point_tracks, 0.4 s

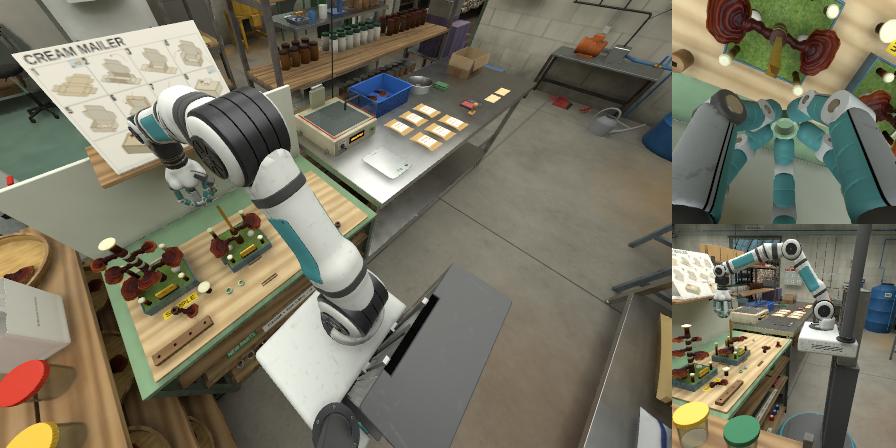R -435 -81 733, -1 58 81, -98 17 -13, 20, tips 0 -17 146, 17 -5 146, 11 15 145, -11 15 146, -16 -5 146. Base. Camera 856, 0 -58 -81
0: (182.0, 170.0, 0.635)
1: (208.6, 197.4, 0.736)
2: (195.7, 199.3, 0.730)
3: (0.000, -0.017, 0.146)
4: (0.017, -0.005, 0.146)
5: (0.011, 0.015, 0.145)
6: (-0.011, 0.015, 0.146)
7: (-0.016, -0.005, 0.146)
base: (0.000, 0.000, 0.000)

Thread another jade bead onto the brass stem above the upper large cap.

0: (192.5, 171.4, 0.628)
1: (215.7, 199.5, 0.727)
2: (207.5, 200.1, 0.725)
3: (0.000, -0.011, 0.143)
4: (0.009, -0.003, 0.142)
5: (0.007, 0.009, 0.142)
6: (-0.005, 0.009, 0.142)
7: (-0.009, -0.003, 0.142)
